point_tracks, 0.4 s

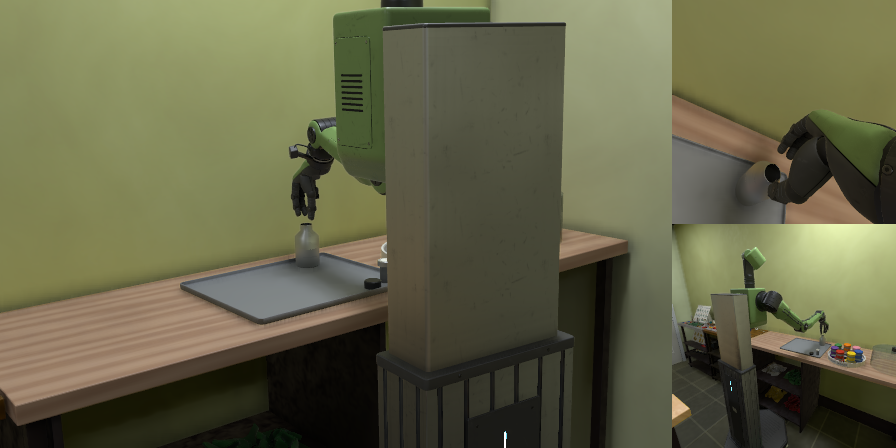R -71 -28 1900, 3 98 20, -42 -17 89, 42, tips 15 18 125, 24 75 126, 6 75 125, -10 40 66. Base. Camera 496, -3 -98 -21
0: (303.0, 161.1, 1.875)
1: (310.1, 213.2, 1.872)
2: (300.2, 209.1, 1.927)
3: (0.015, 0.018, 0.125)
4: (0.024, 0.075, 0.126)
5: (0.006, 0.075, 0.125)
6: (-0.010, 0.040, 0.066)
base: (0.000, 0.000, 0.000)

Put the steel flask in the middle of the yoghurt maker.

0: (303.7, 173.7, 1.880)
1: (310.7, 225.6, 1.877)
2: (300.8, 221.1, 1.933)
6: (-0.010, 0.040, 0.065)
